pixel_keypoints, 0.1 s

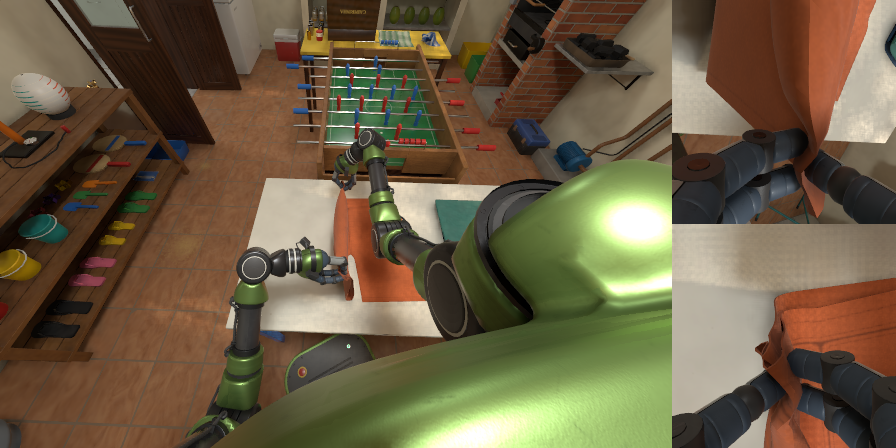R 29 -161 939, -9 53 84, 100 8 6, 0, tips 0 -6 145, 12 10 146, -12 11 146. L 8 144 633, 62 41 67, 75 -57 -34, 0, tips 0 17 142, 12 4 144, -12 4 143. Base. Head -26 57. Camera 839, 1 -53 -85

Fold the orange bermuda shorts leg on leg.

R514407494507439494511440495t500530479i500477488m500475487 L479554491512570485508575486t500477489i500517488m500517489 B500500500
